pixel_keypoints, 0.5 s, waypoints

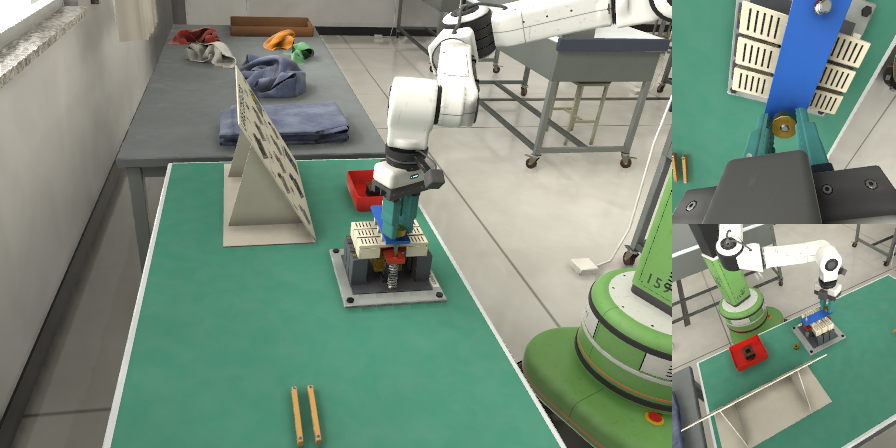R 108 5 1018, -5 87 49, 82 -25 52, 26. Base. Camera 639, 4 -87 -49

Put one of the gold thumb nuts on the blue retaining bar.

R567410500545508501576499499 B500500500
